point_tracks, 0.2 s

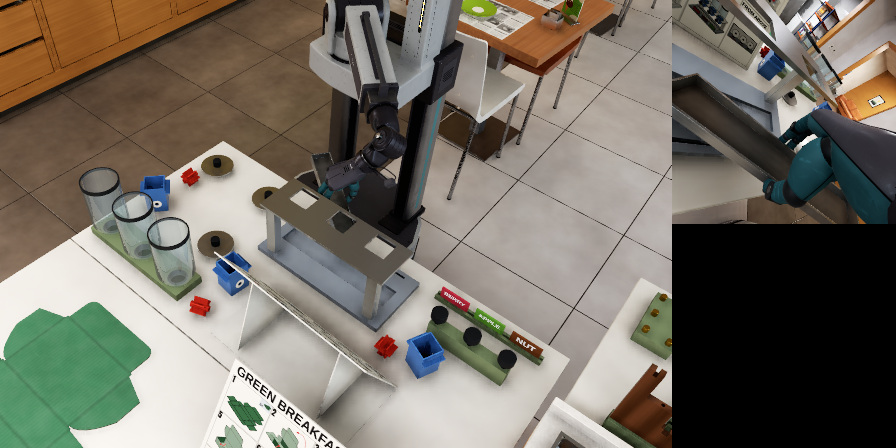R 0 -65 1693, -18 56 81, -94 14 -30, 52, tips 16 12 122, 24 80 123, 6 80 123, -8 29 64, -17 31 56. Base. Camera 2067, 6 -68 -73
0: (343.1, 171.7, 1.596)
1: (347.4, 197.6, 1.704)
2: (322.2, 201.0, 1.682)
3: (0.016, 0.012, 0.122)
4: (0.024, 0.080, 0.123)
5: (0.006, 0.080, 0.123)
6: (-0.008, 0.029, 0.064)
7: (-0.017, 0.031, 0.056)
base: (0.000, 0.000, 0.000)

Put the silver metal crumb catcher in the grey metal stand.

0: (349.9, 180.5, 1.588)
1: (350.5, 208.2, 1.691)
2: (331.7, 213.2, 1.667)
3: (0.016, 0.037, 0.117)
4: (0.023, 0.066, 0.122)
5: (0.005, 0.065, 0.120)
6: (-0.008, 0.029, 0.063)
7: (-0.017, 0.032, 0.057)
